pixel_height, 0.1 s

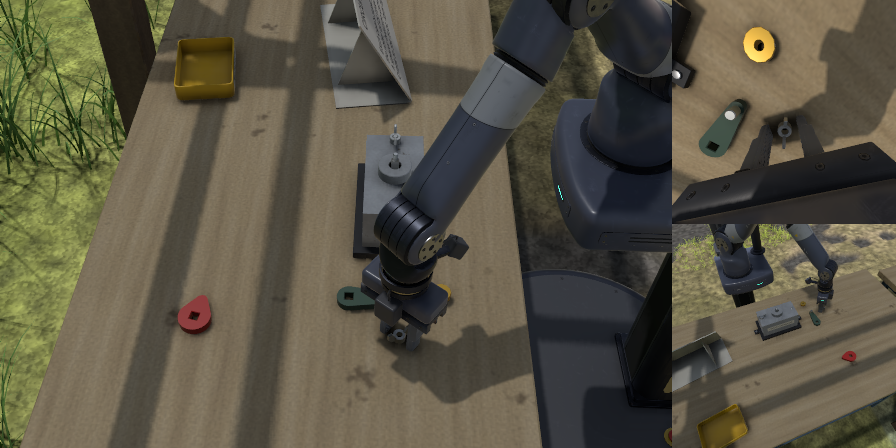R 81 945 628, -1 100 0, 77 0 -64, 36. Base. Camera 958, -1 75 66, 100 1 0

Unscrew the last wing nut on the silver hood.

R400323034500500500500 B500500500
